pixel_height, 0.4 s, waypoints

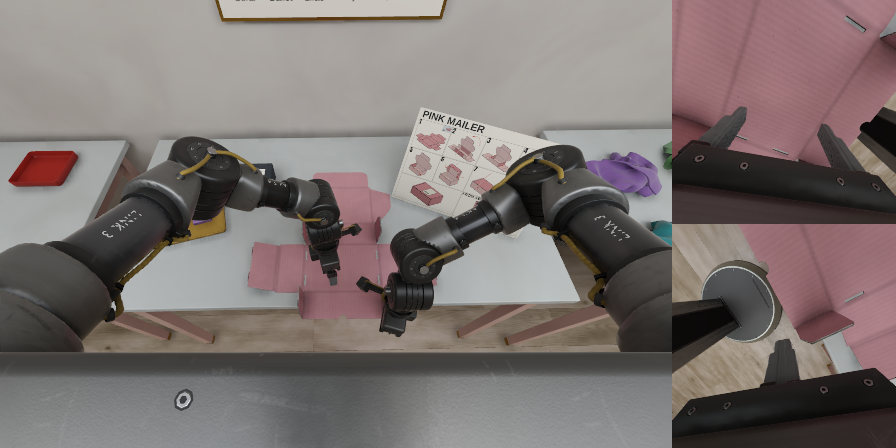R 127 750 176, -6 100 -1, 26 2 96, 0. L -19 783 334, 5 100 -1, 23 -2 -97, 99. Base. Head 0 59. Camera 829, 0 86 52, 100 0 0

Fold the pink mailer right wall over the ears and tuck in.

R385321037502469493501 L331263030502525505500 B500500500
